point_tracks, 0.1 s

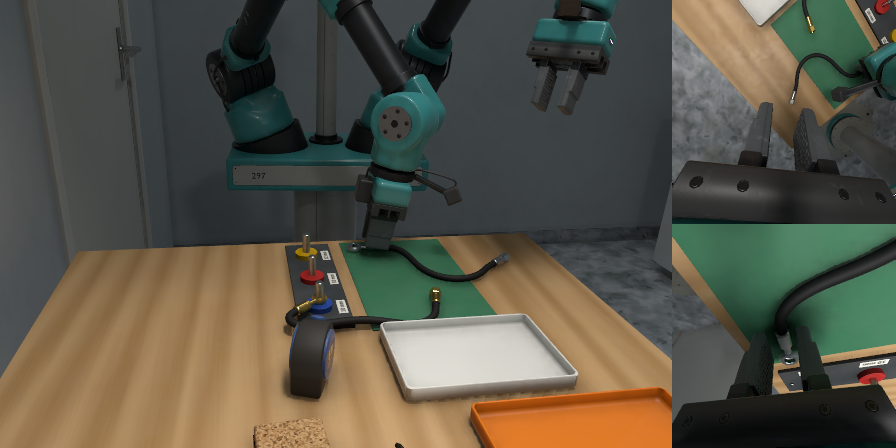R 64 20 930, -20 91 36, 7 38 -92, 26. L 294 -166 787, -29 95 4, -76 -26 60, 24. Camera 387, 2 -93 -37
0: (392.7, 164.0, 0.887)
1: (373.4, 229.6, 0.951)
2: (377.2, 241.1, 0.909)
10: (580.5, 13.9, 0.782)
11: (537.0, 97.8, 0.800)
12: (569.1, 102.1, 0.773)

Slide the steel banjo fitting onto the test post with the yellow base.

0: (392.2, 169.2, 0.890)
1: (372.8, 234.3, 0.954)
2: (376.9, 246.0, 0.912)
10: (580.4, 13.9, 0.782)
11: (537.0, 97.8, 0.800)
12: (569.1, 102.1, 0.773)
